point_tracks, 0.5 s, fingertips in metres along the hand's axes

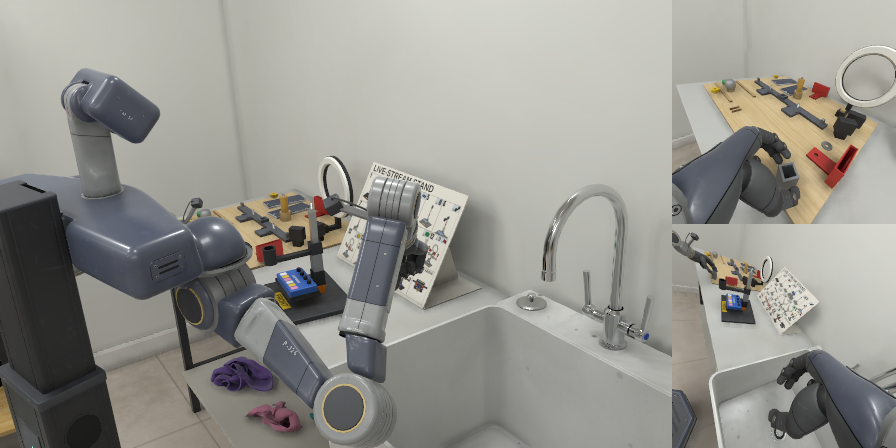R 88 110 1193, -9 91 41, 32 -36 87, 35, tips 15 22 125, 23 71 125, 7 72 125, -10 41 66, -22 39 59. L -315 74 2034, 76 58 29, 9 35 -93, 40, tips 15 -20 124, 24 -74 125, 6 -74 125, -10 -40 66, -21 -39 60. Base. Camera 828, -8 -93 -36
0: (395.0, 223.9, 1.144)
1: (381.9, 294.2, 1.168)
2: (390.2, 280.1, 1.217)
3 thumb: (0.015, 0.022, 0.125)
4 index: (0.023, 0.071, 0.125)
5 middle: (0.007, 0.072, 0.125)
6 ring: (-0.010, 0.041, 0.066)
7 little: (-0.022, 0.039, 0.059)
10: (194.6, 224.4, 1.999)
11: (227.5, 252.1, 2.006)
12: (228.5, 244.4, 2.062)
13 thumb: (0.015, -0.020, 0.124)
14 index: (0.024, -0.074, 0.125)
15 middle: (0.006, -0.074, 0.125)
16 ring: (-0.010, -0.040, 0.066)
17 little: (-0.021, -0.039, 0.060)
base: (0.000, 0.000, 0.000)

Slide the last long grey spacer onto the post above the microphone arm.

0: (395.0, 223.9, 1.144)
1: (381.8, 294.3, 1.168)
2: (390.1, 280.0, 1.217)
7 little: (-0.021, 0.039, 0.059)
10: (195.2, 226.9, 2.002)
11: (227.9, 254.2, 2.012)
12: (228.9, 247.2, 2.063)
13 thumb: (0.015, -0.025, 0.124)
14 index: (0.024, -0.069, 0.125)
15 middle: (0.006, -0.069, 0.125)
